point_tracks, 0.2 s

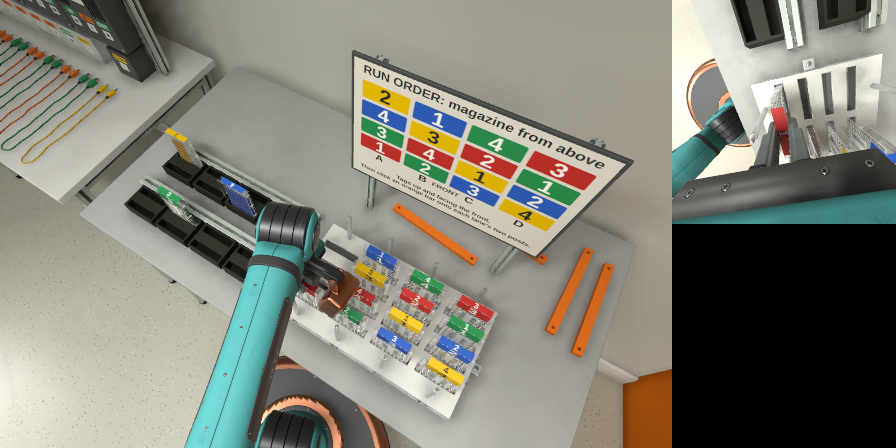R -66 119 813, 3 48 88, 54 -75 39, 13. Base. Camera 905, -3 -48 -88
0: (295.4, 258.1, 0.707)
1: (297.7, 288.8, 0.806)
2: (307.1, 275.4, 0.819)
base: (0.000, 0.000, 0.000)

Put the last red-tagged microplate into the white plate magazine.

0: (295.8, 260.9, 0.716)
1: (300.0, 288.1, 0.818)
2: (305.7, 280.0, 0.826)
